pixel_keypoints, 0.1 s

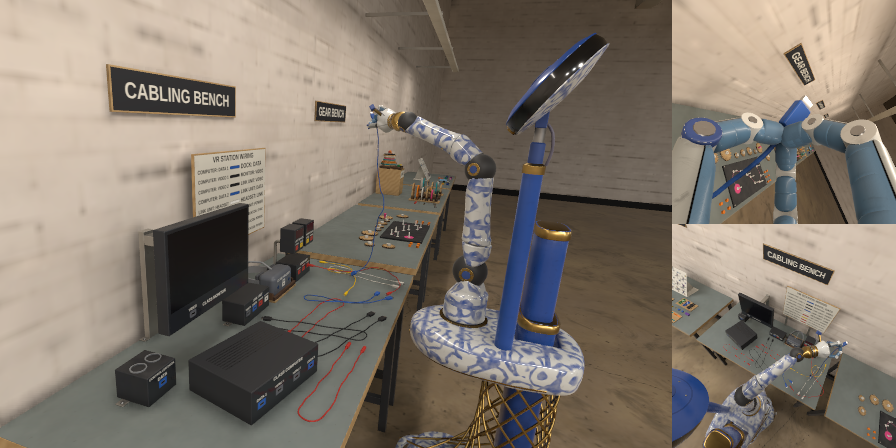R 160 -432 1701, -40 -26 88, 82 -53 21, 0, tips 0 -9 133, 4 3 132, -8 6 134. Base. Camera 702, 6 -97 -24

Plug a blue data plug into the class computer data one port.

R553340499535340497541335499t500517485i481488480m522485477 B500500500
